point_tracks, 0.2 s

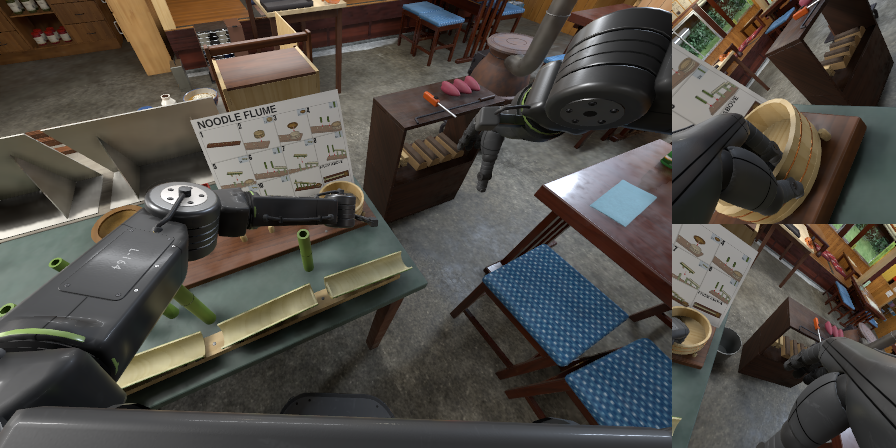R 219 -97 423, 0 61 80, 3 -80 61, 81, tips 13 -10 103, 18 89 104, 3 90 105, -11 90 102, -24 88 86. L 32 -22 767, 0 51 86, -11 86 -50, 0, tips 14 -32 104, 18 -44 106, 5 -40 102, -10 -39 102, -23 -40 92. Base. Camera 629, 0 -60 -80
0: (511.6, 86.3, 0.328)
1: (481.4, 184.7, 0.393)
2: (463.4, 143.3, 0.454)
3: (0.013, -0.010, 0.103)
4: (0.018, 0.089, 0.104)
5: (0.003, 0.090, 0.105)
6: (-0.011, 0.090, 0.102)
7: (-0.024, 0.088, 0.086)
10: (347.7, 190.2, 0.663)
11: (345.8, 218.5, 0.762)
12: (346.4, 212.7, 0.772)
13: (0.014, -0.032, 0.104)
14: (0.018, -0.044, 0.106)
15: (0.005, -0.040, 0.102)
16: (-0.010, -0.039, 0.102)
17: (-0.023, -0.040, 0.092)
base: (0.000, 0.000, 0.000)

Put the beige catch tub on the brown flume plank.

0: (511.4, 86.3, 0.328)
1: (481.3, 184.8, 0.393)
2: (463.3, 143.3, 0.453)
10: (347.6, 192.2, 0.668)
11: (345.7, 220.0, 0.767)
12: (346.3, 214.1, 0.777)
13: (0.012, -0.070, 0.079)
14: (0.014, -0.015, 0.088)
15: (0.004, -0.032, 0.097)
16: (-0.009, -0.033, 0.098)
17: (-0.023, -0.038, 0.091)
